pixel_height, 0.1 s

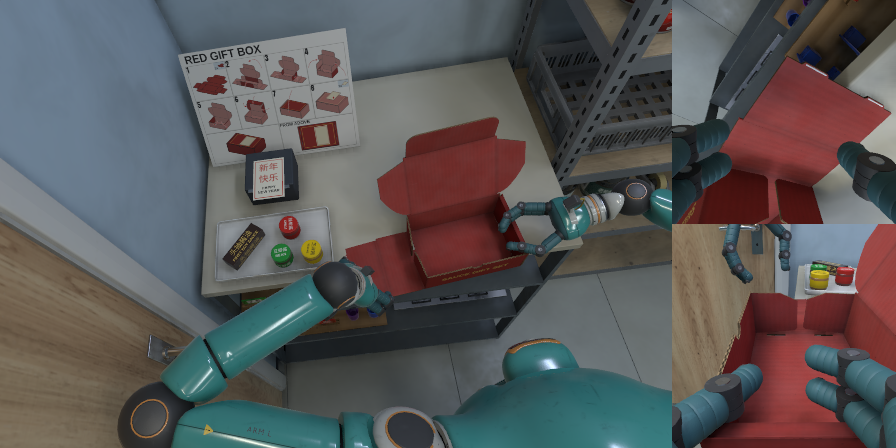R 260 845 409, -95 24 -17, -20 -7 98, 26, tips 0 -22 145, 12 21 147, -12 21 146. L -34 852 318, 19 92 34, -65 -14 75, 66, tips 0 42 145, 12 -41 146, -12 -41 147. Base. Camera 929, -10 87 47, 99 12 0

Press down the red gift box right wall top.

R511231098497499498492t500505498i500496499m500496499 L357286043509520504501t500500500i500500500m500500500 B500500500
